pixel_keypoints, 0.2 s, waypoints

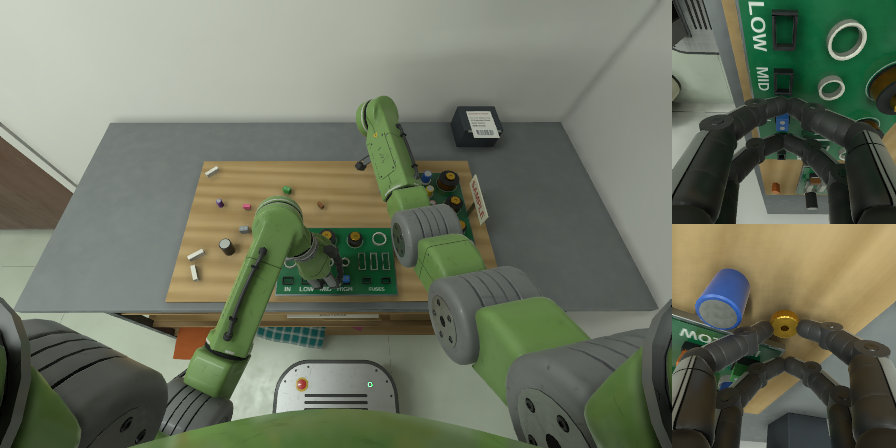R 166 -153 899, 30 33 90, -48 -76 44, 18, tips 18 -16 146, 18 18 146, -18 6 145, -18 -6 145. L -8 116 705, 34 46 82, 0 -87 49, 0, tips 18 7 144, 18 -3 145, -18 -5 144, -18 5 144. Base. Head 0 60. Camera 734, 0 -50 -87

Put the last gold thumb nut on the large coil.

R549388500557426504552418497t500511496i500484494m500486493r500514493 L475540490t500482487i500526479m500526480r500474480 B500500500
